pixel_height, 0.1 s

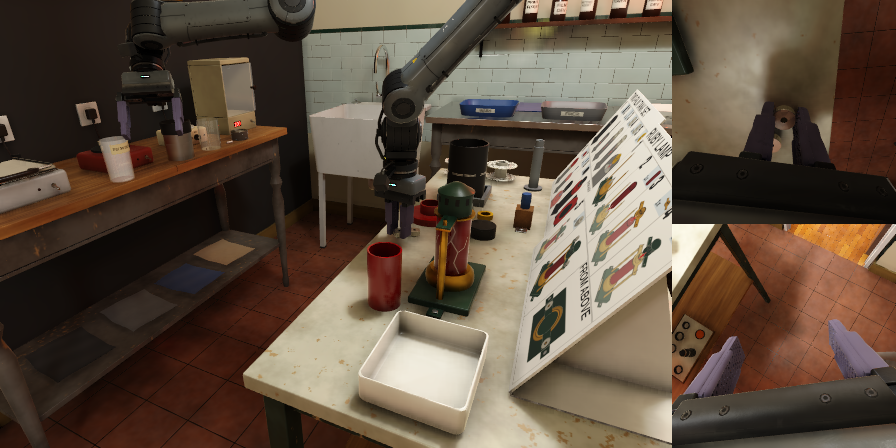R -388 164 887, 12 82 -56, -98 0 -21, 94. L 120 383 827, 0 100 0, -74 0 67, 23. Base. Camera 415, -2 40 91, 100 4 0

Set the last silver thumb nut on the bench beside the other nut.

L398232022500500500490 B500500500
